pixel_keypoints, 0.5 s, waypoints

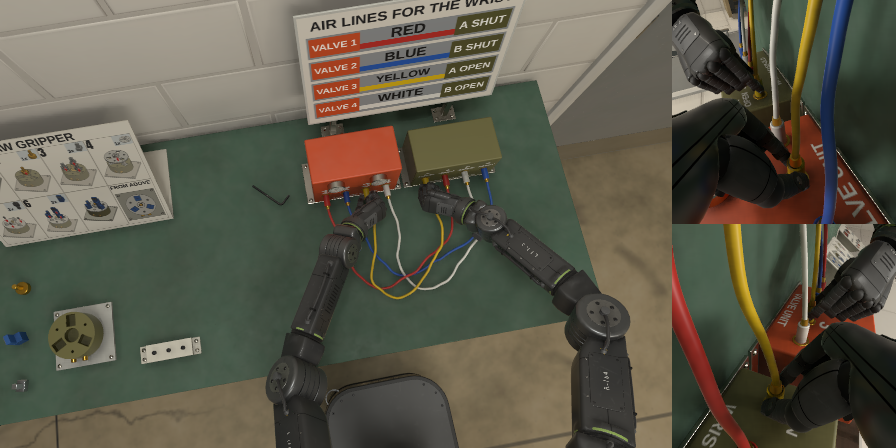R 225 -91 1261, -15 -67 73, -98 17 -4, 5, tips 14 27 105, 13 51 106, 6 38 52, -8 36 47, -18 35 43. L 77 -68 1253, -15 -67 72, -98 18 -4, 5, tips 16 -27 105, 13 -51 106, 6 -38 52, -9 -36 47, -18 -35 43. Base. Camera 1263, 0 -23 -97

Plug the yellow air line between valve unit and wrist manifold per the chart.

R622519428612466437598470436t500491499i500509499m500497505r500498505l500498504 L543538427525489436540484436t498508500i500491499m500503505r500501503l500501503 B500500500
